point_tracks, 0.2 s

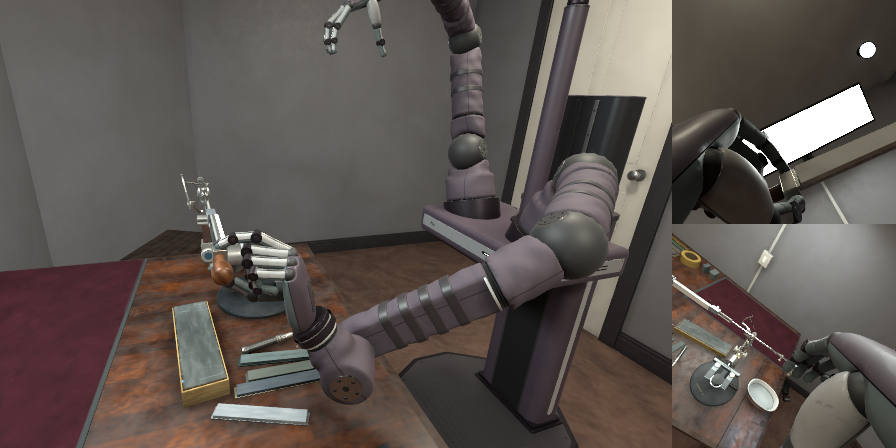R 57 -430 896, -4 94 33, -94 7 -33, 114, tips 15 -24 137, 21 109 141, 4 109 141, -13 110 136, -28 111 118. L -160 49 502, -95 -28 -13, -30 93 20, 7, tips 16 -28 139, 15 -62 140, 7 -38 66, -9 -36 58, -23 -35 52. Camera 500, 4 -94 -33
0: (361.2, -6.6, 0.857)
1: (382.3, 51.5, 0.918)
2: (332.3, 47.0, 0.875)
3: (0.015, -0.024, 0.137)
4: (0.021, 0.109, 0.141)
5: (0.004, 0.109, 0.141)
6: (-0.013, 0.110, 0.136)
7: (-0.028, 0.111, 0.118)
10: (302.9, 281.3, 0.518)
11: (217.4, 267.3, 0.505)
12: (222.0, 249.9, 0.500)
13: (0.016, -0.028, 0.139)
14: (0.015, -0.062, 0.140)
15: (0.007, -0.038, 0.066)
16: (-0.009, -0.036, 0.058)
17: (-0.023, -0.035, 0.052)

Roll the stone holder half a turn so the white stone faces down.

0: (361.2, -6.6, 0.856)
1: (382.4, 51.5, 0.918)
2: (332.4, 46.9, 0.874)
10: (302.9, 281.3, 0.518)
11: (217.6, 266.2, 0.504)
12: (221.9, 250.2, 0.500)
13: (0.015, -0.027, 0.139)
